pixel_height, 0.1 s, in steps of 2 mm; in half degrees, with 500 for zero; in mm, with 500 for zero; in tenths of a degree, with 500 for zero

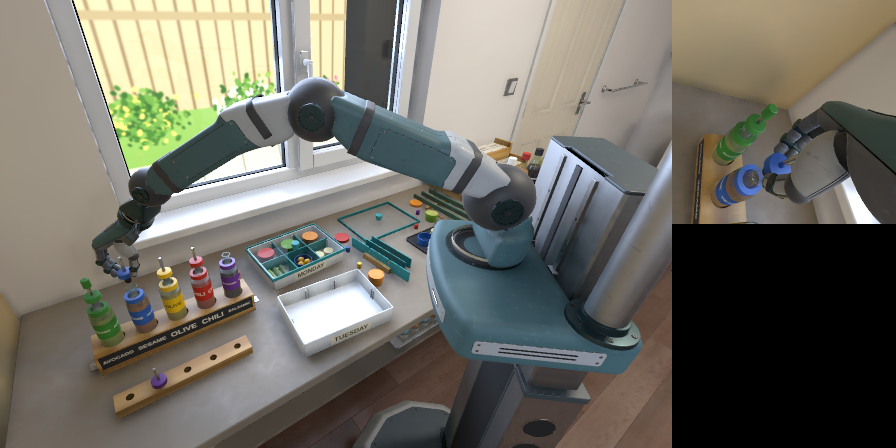R -463 498 591, 0 100 0, -99 0 10, 25, tips 15 28 124, 21 67 125, 4 68 125. Base. Camera 1518, 1 53 85, 100 -2 0

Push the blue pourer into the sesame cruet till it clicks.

R125274505500500500485t501511497i500493498m500496499
